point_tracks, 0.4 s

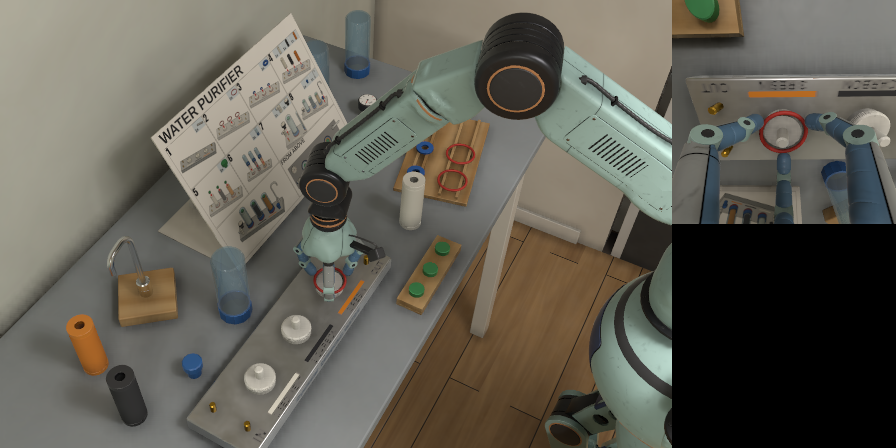R -11 92 1422, 1 67 74, -87 37 -32, 55, tips 0 -35 147, 31 18 147, -31 18 147. Base. Camera 1189, 0 -66 -75
0: (327.7, 230.3, 1.333)
1: (347.4, 267.6, 1.434)
2: (309.7, 284.5, 1.410)
3: (0.000, -0.035, 0.147)
4: (0.031, 0.018, 0.147)
5: (-0.031, 0.018, 0.147)
base: (0.000, 0.000, 0.000)

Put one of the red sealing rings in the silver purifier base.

0: (327.7, 230.0, 1.333)
1: (344.0, 268.9, 1.432)
2: (313.0, 282.8, 1.412)
3: (0.000, -0.034, 0.147)
4: (0.030, 0.017, 0.147)
5: (-0.030, 0.017, 0.147)
